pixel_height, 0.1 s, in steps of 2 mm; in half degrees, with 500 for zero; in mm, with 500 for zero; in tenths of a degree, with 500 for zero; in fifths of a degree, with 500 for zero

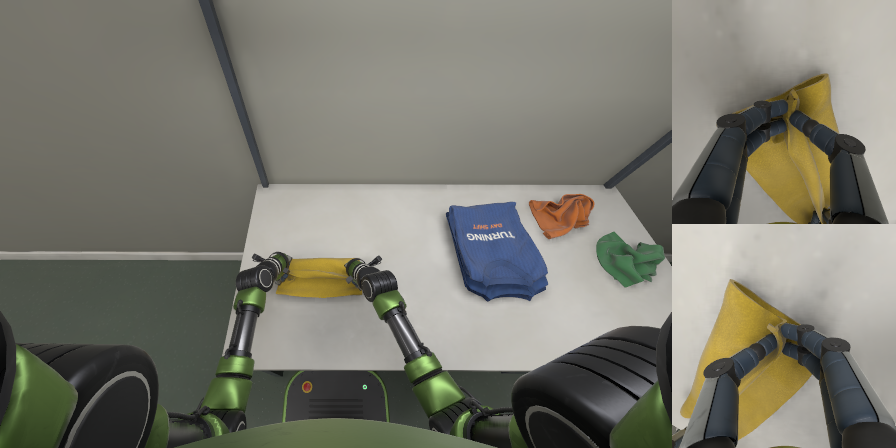R 69 908 357, -1 98 22, 62 17 -76, 2, tips 0 -15 145, 12 5 146, -12 4 145. L -185 907 377, 0 98 21, 47 -19 86, 1, tips 0 14 144, 12 -4 145, -12 -3 144. Base. Head 0 57. Camera 1740, 0 84 54, 100 0 0

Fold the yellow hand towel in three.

R355277416500500500541t500481501i500528500m500526501 L282272416500500500541t500520501i500474501m500474503
